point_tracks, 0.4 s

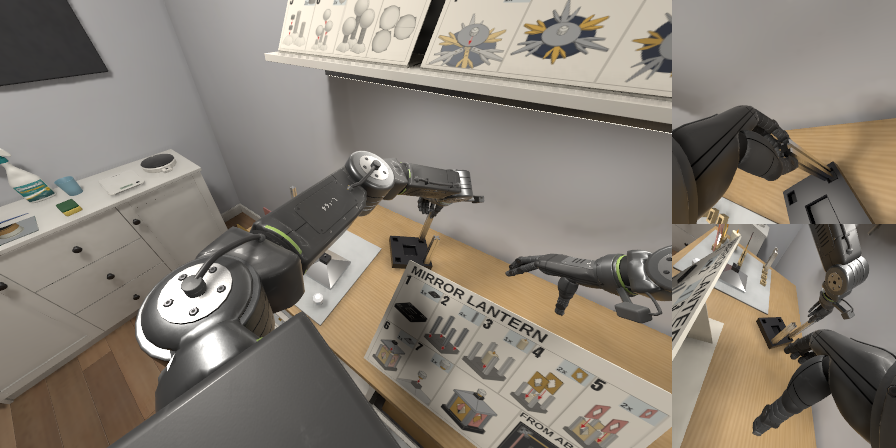R 412 137 466, 0 73 69, -45 -61 65, 81, tips 13 -10 103, 18 89 104, 3 90 105, -11 90 102, -24 88 86. L 321 -36 756, 2 71 70, -2 70 -71, 9, tips 13 -29 104, 18 -53 106, 3 -48 105, -10 -45 102, -23 -47 91. Base. Head 52 44. Camera 663, 0 -72 -69
0: (575.6, 252.2, 0.383)
1: (559.6, 309.8, 0.433)
2: (509.9, 270.7, 0.498)
3: (0.013, -0.010, 0.103)
4: (0.018, 0.089, 0.104)
5: (0.003, 0.090, 0.105)
6: (-0.011, 0.090, 0.102)
7: (-0.024, 0.088, 0.086)
10: (441.3, 182.5, 0.671)
11: (431.3, 215.2, 0.746)
12: (428.9, 209.4, 0.766)
13: (0.013, -0.029, 0.104)
14: (0.018, -0.053, 0.106)
15: (0.003, -0.048, 0.105)
16: (-0.010, -0.045, 0.102)
17: (-0.023, -0.047, 0.091)
base: (0.000, 0.000, 0.000)
head: (0.900, 0.761)

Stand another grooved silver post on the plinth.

0: (575.7, 252.3, 0.383)
1: (559.7, 309.9, 0.433)
2: (510.0, 270.7, 0.498)
10: (440.7, 184.9, 0.668)
11: (430.9, 215.8, 0.748)
12: (428.4, 211.7, 0.762)
13: (0.015, -0.039, 0.101)
14: (0.017, -0.043, 0.103)
15: (0.004, -0.049, 0.105)
